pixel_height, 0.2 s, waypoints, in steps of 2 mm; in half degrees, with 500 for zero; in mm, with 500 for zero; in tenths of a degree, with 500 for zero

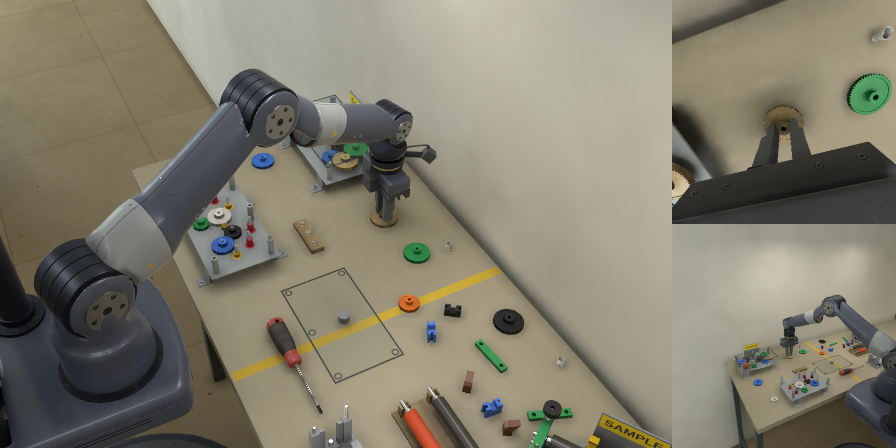R 93 1064 1133, 0 100 -1, 45 -1 -89, 18. Base. Camera 1907, 0 70 72, 100 1 0

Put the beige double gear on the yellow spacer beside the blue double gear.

R383202432500500500483 B500500500
